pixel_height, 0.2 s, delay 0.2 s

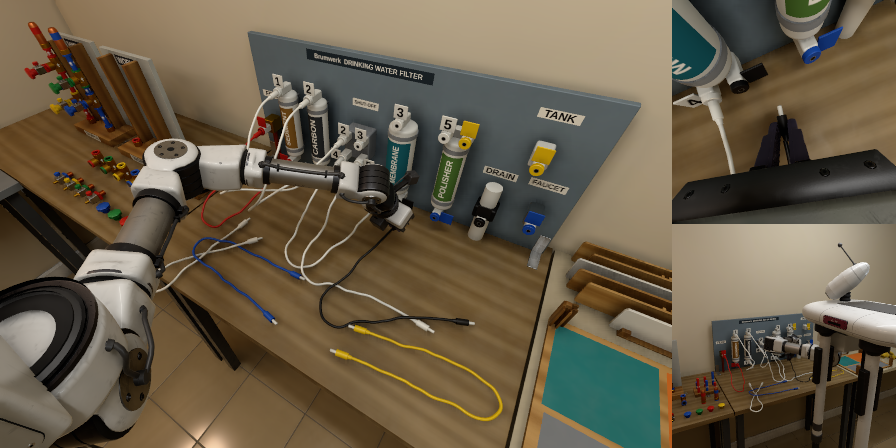R 131 613 577, 33 88 34, 73 -1 -68, 12. Base. Camera 684, -3 72 69, 100 4 0

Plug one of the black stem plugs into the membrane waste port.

R385211074500478501488 B500500500
